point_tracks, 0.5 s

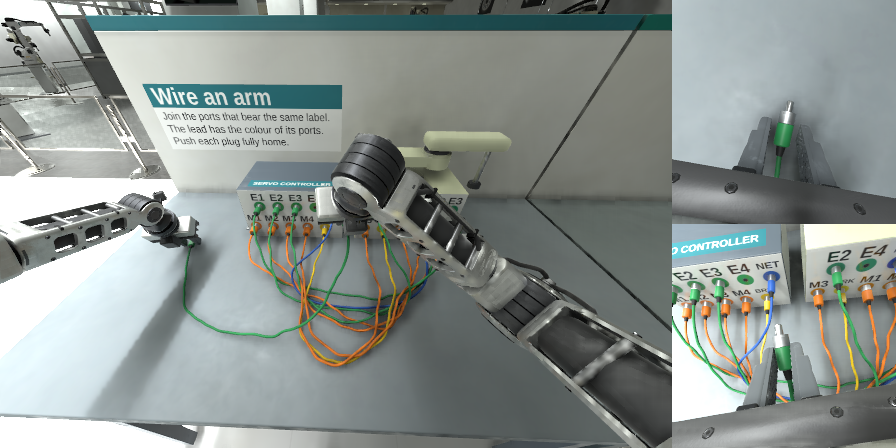R 19 -10 439, -7 21 98, 99 -8 8, 15. L -436 52 673, -8 40 91, 98 -12 14, 28. Base. Head 3 40. Camera 490, 0 -77 -64
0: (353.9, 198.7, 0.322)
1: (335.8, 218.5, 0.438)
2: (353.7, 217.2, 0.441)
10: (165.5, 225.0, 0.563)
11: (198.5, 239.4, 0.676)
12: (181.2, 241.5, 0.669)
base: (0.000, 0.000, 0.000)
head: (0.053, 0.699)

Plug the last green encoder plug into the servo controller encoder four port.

0: (353.9, 198.7, 0.322)
1: (339.7, 218.2, 0.438)
2: (349.8, 217.5, 0.440)
10: (165.7, 225.0, 0.563)
11: (193.7, 240.0, 0.674)
12: (186.4, 240.9, 0.672)
